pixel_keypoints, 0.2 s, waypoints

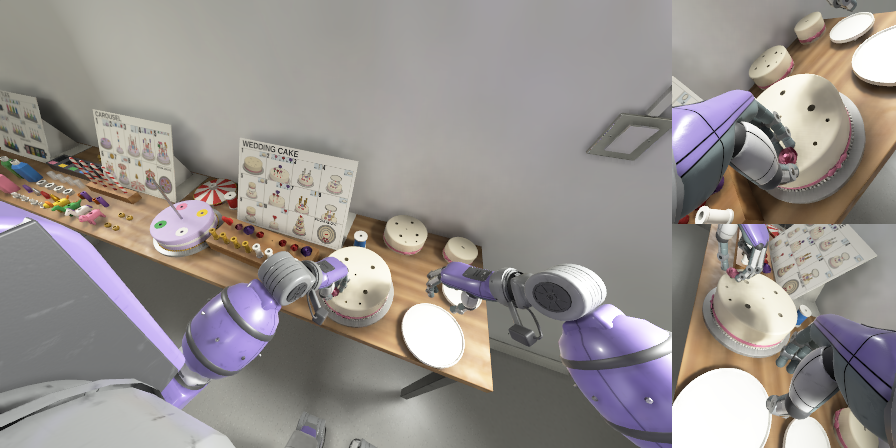R 248 173 514, 0 67 74, -64 -57 51, 38, tips 15 21 124, 24 73 125, 6 73 125, -10 40 66. L -5 171 573, 1 67 75, -67 56 -49, 18, tips 15 -30 124, 24 -63 125, 6 -62 125, -10 -43 56. Base. Head 20 48. Camera 636, 0 -67 -74

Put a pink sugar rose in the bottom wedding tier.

R629571500618627497594595503t500500500i500500500m500500500r500500500 L496563508494604513500594500t501490497i499506498m500505498r500500500 B500500500
